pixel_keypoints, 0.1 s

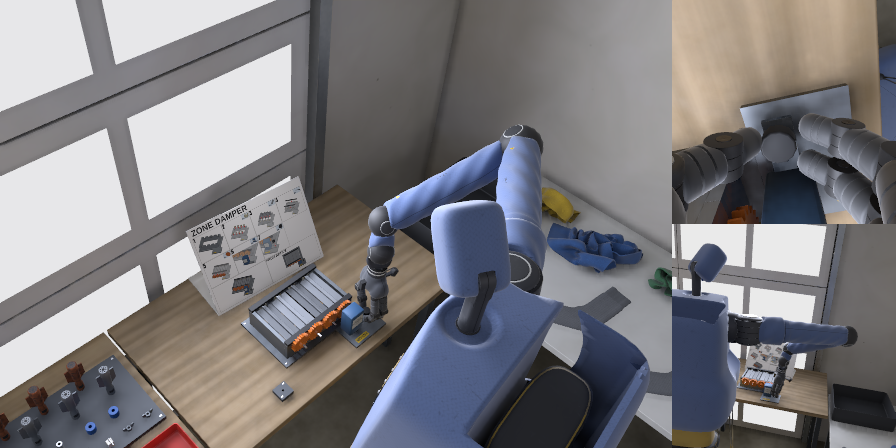R 100 271 2098, -11 73 68, 48 64 -60, 27, tips 0 -28 176, 15 20 178, -15 22 178. Base. Camera 1736, 5 -69 -72

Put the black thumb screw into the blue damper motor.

R538588500525615503537640495t500486500i500514500m500512500 B500500500
